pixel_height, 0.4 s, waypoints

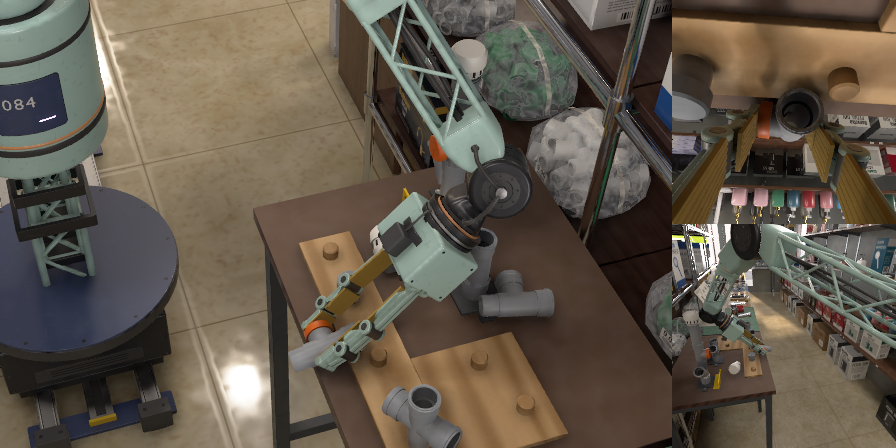R 9 1277 988, -67 70 -26, 29 -7 -95, 57. Camera 1309, 1 72 69, 100 -2 0

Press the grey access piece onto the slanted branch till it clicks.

R326335036500500500489
